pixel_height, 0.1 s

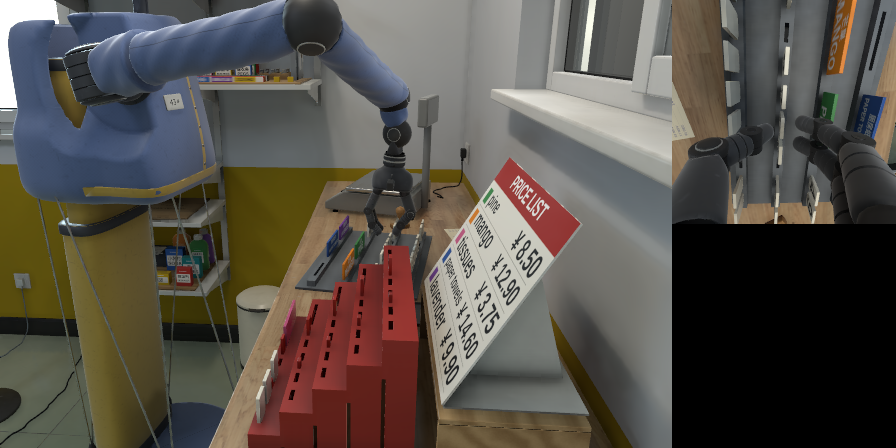R 141 479 1483, -7 100 1, -97 -7 23, 26, tips 0 -25 176, 15 24 178, -15 23 178. Base. Camera 586, 0 30 95, 100 1 0

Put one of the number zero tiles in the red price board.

R387229098500500499501t500499500i500500500m500500500 B500500500
